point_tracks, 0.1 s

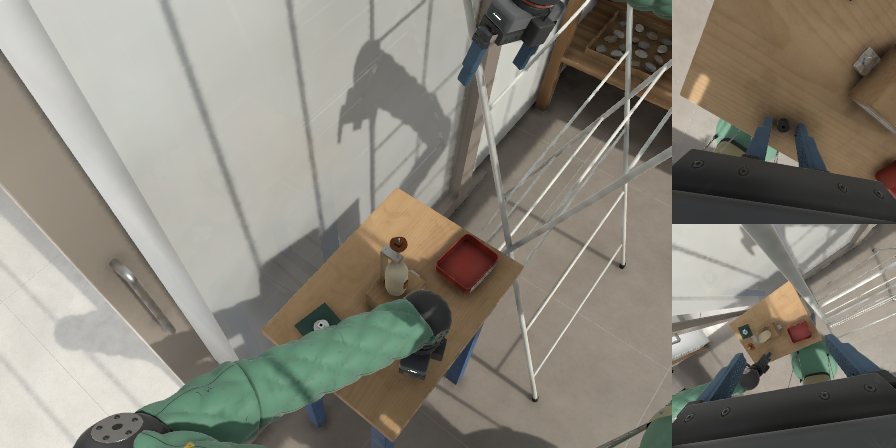R 249 -245 904, -20 56 81, 84 -33 43, 110. L 154 264 1100, 6 54 84, 31 -81 50, 32. Camera 1100, -6 -54 -84
0: (529.3, 0.6, 0.807)
1: (462.5, 75.9, 0.876)
2: (522.2, 58.5, 0.932)
10: (419.5, 337.1, 1.000)
11: (418.7, 348.4, 1.114)
12: (412.2, 373.7, 1.087)

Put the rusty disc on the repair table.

0: (529.5, 0.6, 0.807)
1: (462.7, 75.9, 0.876)
2: (522.4, 58.4, 0.932)
10: (420.9, 330.2, 0.973)
11: (420.5, 342.7, 1.086)
12: (412.9, 368.2, 1.061)
